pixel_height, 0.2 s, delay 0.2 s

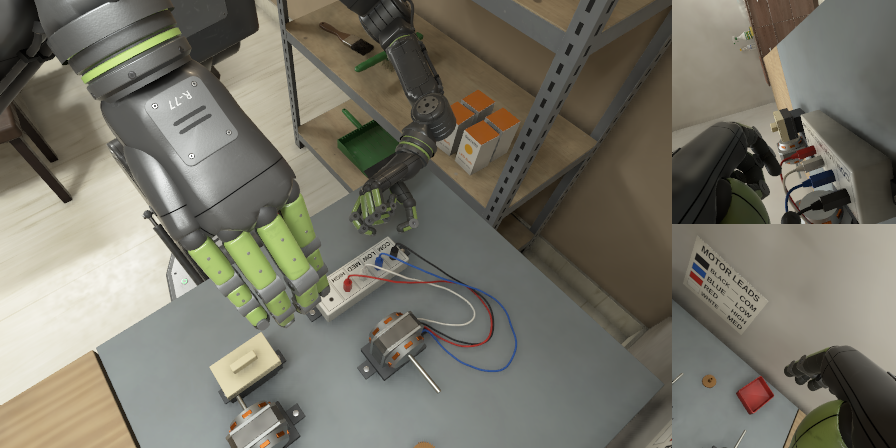R -61 296 178, 0 100 0, 69 0 -73, 96, tips 15 -12 123, 21 106 124, 4 106 125, -13 107 122, -28 104 102. L 78 664 400, 11 44 -89, 99 5 15, 21, tips 17 -22 108, 17 -72 108, 6 -43 73, -10 -40 65, -21 -39 59. Base. Camera 754, -1 84 54, 100 2 0

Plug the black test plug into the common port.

R261237458 L374231120528503500501t500501499m500500501r500500502l500500500 B500500500
